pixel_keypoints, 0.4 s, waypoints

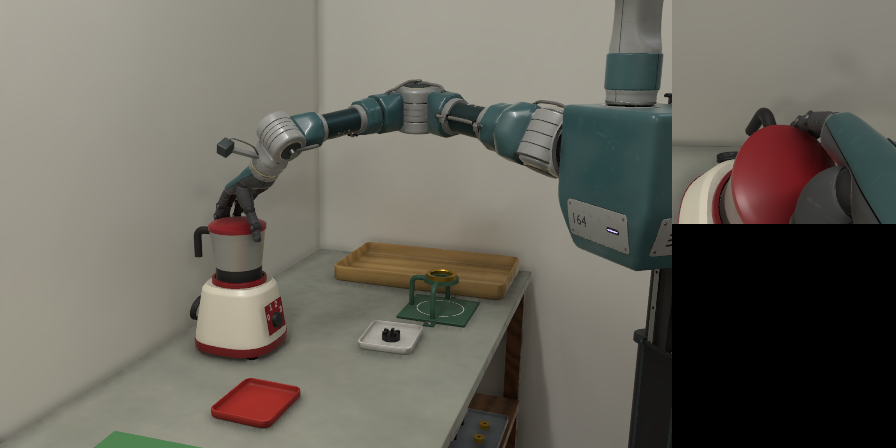R -194 14 1398, -11 98 16, -58 -20 79, 96, tips 0 -7 122, 22 118 118, 3 114 121, -17 109 118, -30 118 91. Base. Camera 579, 0 -97 -23

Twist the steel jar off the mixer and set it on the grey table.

R406418500416517501387501496t499533502i499487505m501487502r501487503l501502498
